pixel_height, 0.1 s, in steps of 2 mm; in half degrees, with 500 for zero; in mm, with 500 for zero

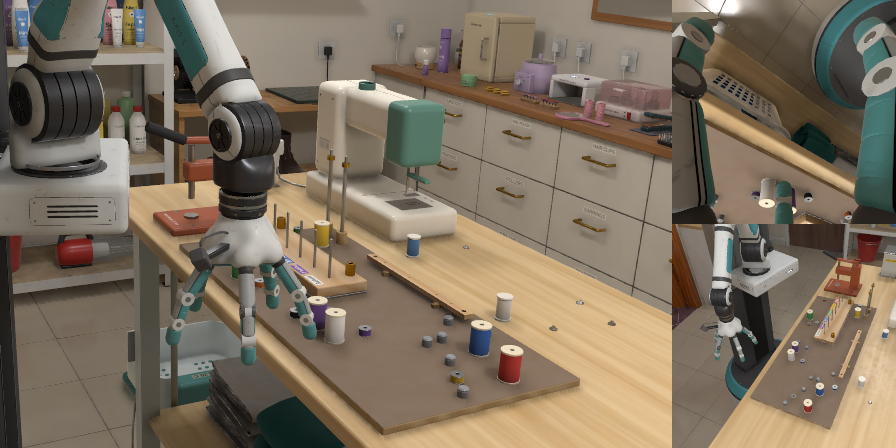R -98 485 1074, 0 100 0, -21 0 98, 158, tips 0 -90 147, 85 -28 147, 53 73 147, -53 73 147, -85 -28 147. Camera 1410, 2 31 95, 100 -5 0

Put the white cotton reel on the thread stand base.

R238331456
